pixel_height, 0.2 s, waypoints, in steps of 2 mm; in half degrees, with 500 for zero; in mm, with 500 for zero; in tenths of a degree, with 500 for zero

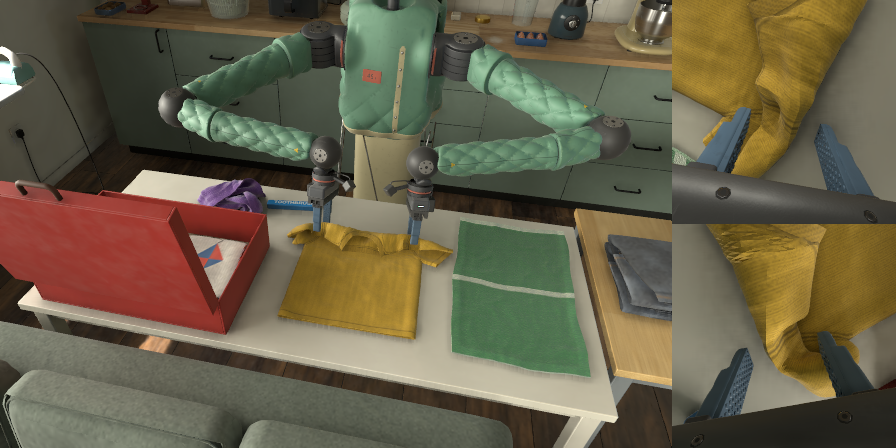R -35 905 1106, -6 96 -28, -37 -28 -89, 60. L 220 903 1052, -7 96 -28, 3 29 96, 60. Base. Camera 1739, 0 64 77, 100 -1 0

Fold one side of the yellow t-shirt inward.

R321221418500500500500 L412234418500500500500 B500500500
